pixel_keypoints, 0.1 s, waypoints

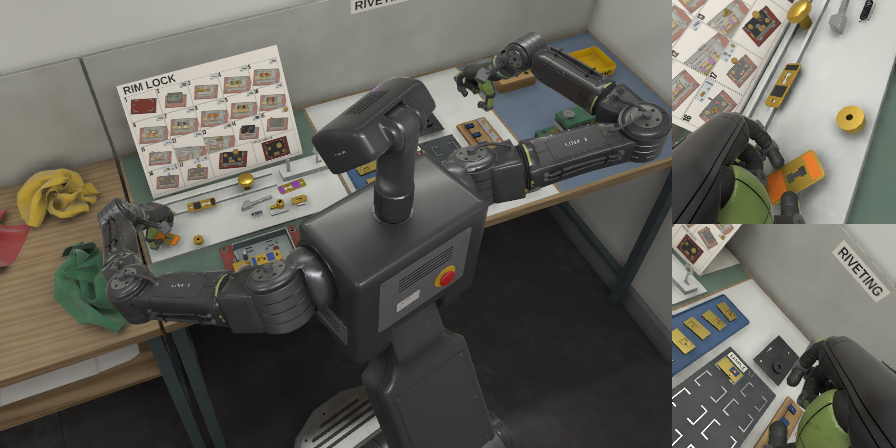R 320 -285 1637, 1 65 76, -60 -61 53, 22, tips 16 21 107, 16 73 108, 6 43 74, -10 40 66, -22 39 60. L -426 34 1733, 3 64 77, -31 74 -60, 14, tips 18 -26 107, 18 -66 108, 6 -44 65, -9 -40 58, -21 -40 53. Base. Camera 2169, -2 -65 -76

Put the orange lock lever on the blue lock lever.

R642255500642326499627310501t501499500i501501500m500501500r500500500l500500500 L317467494325519497330509492t500496497i501505498m500499499r499498499l500500500 B501499500
